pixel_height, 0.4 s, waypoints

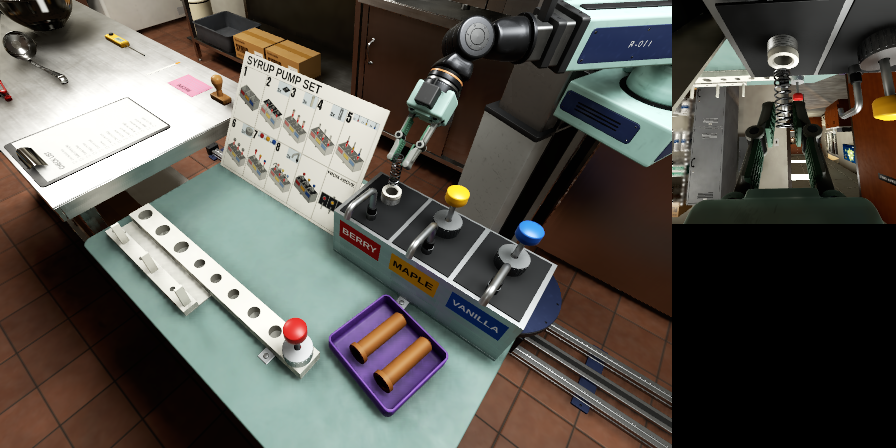R 130 411 534, -47 70 -55, 76 0 -65, 19. Base. Camera 634, 1 75 66, 100 -2 0

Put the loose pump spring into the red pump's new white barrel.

R400161212499500500493 B500500500
